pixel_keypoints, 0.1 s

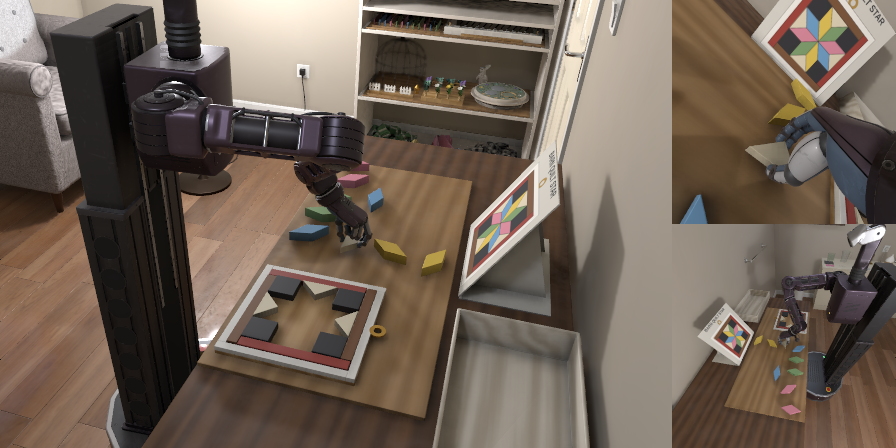R 38 37 1404, -4 84 54, 96 18 -22, 30, tips 13 17 104, 20 59 105, 5 59 105, -8 34 52, -18 33 47. Base. Camera 824, 3 -84 -54

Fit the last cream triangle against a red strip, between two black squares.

R519440481507506482522511484t501506499i499498500m500498499r500500500l500500500 B500500500
